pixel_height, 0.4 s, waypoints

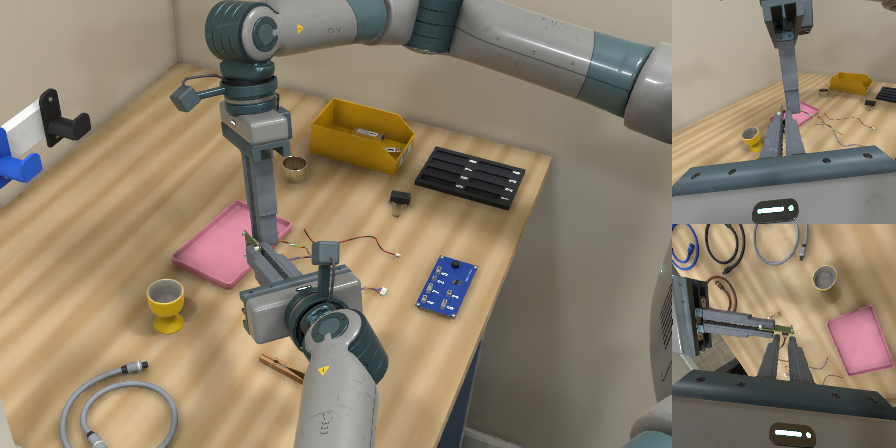R -63 729 874, 11 95 -28, -39 30 87, 16. L -67 733 833, -40 28 87, 91 1 41, 6. Camera 886, 2 63 78, 100 -4 0

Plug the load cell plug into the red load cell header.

R262205189499484505500 L257253152505498490494
